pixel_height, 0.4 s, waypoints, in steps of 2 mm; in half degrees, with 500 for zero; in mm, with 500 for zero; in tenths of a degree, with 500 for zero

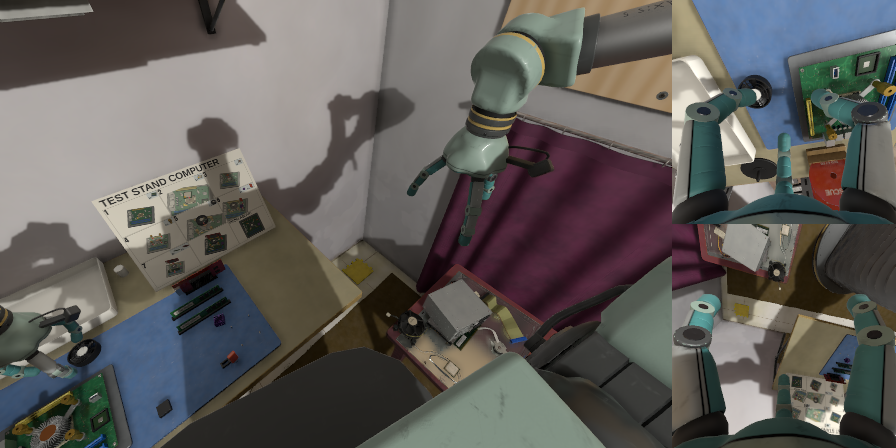R 221 329 374, 0 100 0, -90 0 -43, 142, tips 0 -82 147, 71 41 147, -71 41 147. L -561 578 183, 1 100 -1, 85 -1 -53, 70, tips 0 43 147, 37 -22 147, -37 -21 147. Base. Camera 1475, 0 71 70, 100 0 0

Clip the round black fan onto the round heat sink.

R453205573 L068343435501499501501t500500500i500500500m500500500 B500500500
